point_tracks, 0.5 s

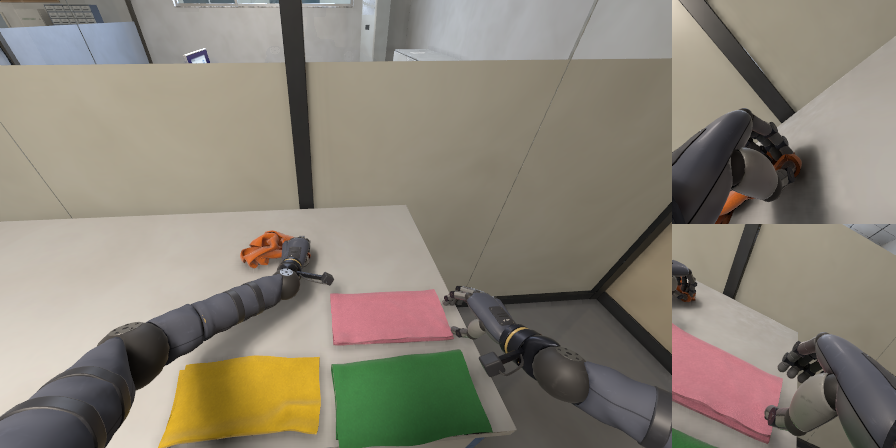R 264 207 613, -28 41 87, -6 -91 41, 44, tips 15 17 125, 21 76 125, 4 76 126, -13 77 121, -27 79 109. L -97 99 867, 3 28 96, -4 96 -28, 6, tips 16 -42 120, 20 -60 123, 4 -66 124, -12 -65 122, -27 -68 110. Base. Head 0 38. Camera 1436, 0 -79 -62
0: (493.4, 307.2, 0.508)
1: (455.1, 329.6, 0.600)
2: (448.4, 300.0, 0.626)
3: (0.015, 0.017, 0.125)
4: (0.021, 0.076, 0.125)
5: (0.004, 0.076, 0.126)
6: (-0.013, 0.077, 0.121)
7: (-0.027, 0.079, 0.109)
10: (298.6, 246.7, 0.752)
11: (304.4, 258.0, 0.863)
12: (305.0, 249.8, 0.871)
13: (0.016, -0.042, 0.120)
14: (0.020, -0.060, 0.123)
15: (0.004, -0.066, 0.124)
16: (-0.012, -0.065, 0.122)
17: (-0.027, -0.068, 0.110)
base: (0.000, 0.000, 0.000)
head: (0.001, 0.662)

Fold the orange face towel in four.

0: (493.4, 307.4, 0.508)
1: (455.1, 329.7, 0.600)
2: (448.4, 300.1, 0.626)
3: (0.015, 0.018, 0.125)
6: (-0.012, 0.077, 0.121)
10: (298.4, 246.3, 0.752)
11: (304.2, 258.0, 0.863)
12: (304.7, 251.8, 0.869)
13: (0.017, -0.056, 0.115)
14: (0.021, -0.049, 0.120)
15: (0.004, -0.057, 0.123)
16: (-0.012, -0.059, 0.122)
17: (-0.027, -0.061, 0.110)
head: (0.001, 0.665)
